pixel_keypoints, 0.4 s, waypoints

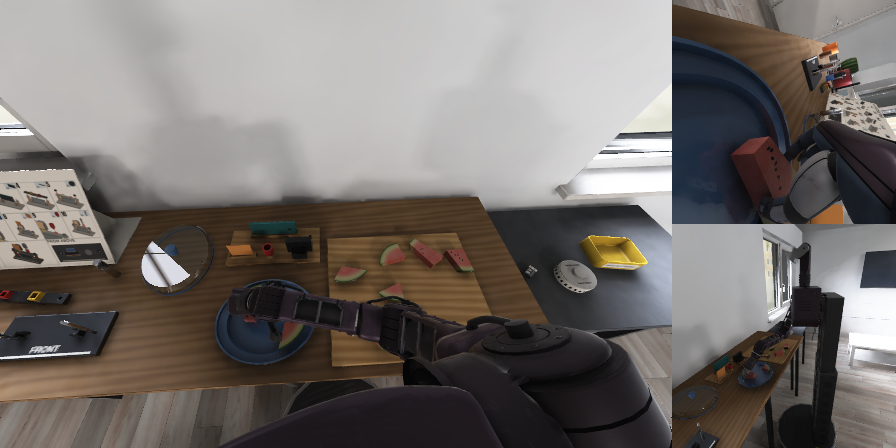R -234 214 658, -6 16 98, -99 11 -8, 26, tips 13 13 104, 13 65 105, 5 38 53, -8 35 47, -18 35 43. Base. Head -18 53. Camera 699, 0 -60 -80

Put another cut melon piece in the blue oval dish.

R399631514420617511408619513t500501500i500499500m500500500r500500500l500499501 B500500500
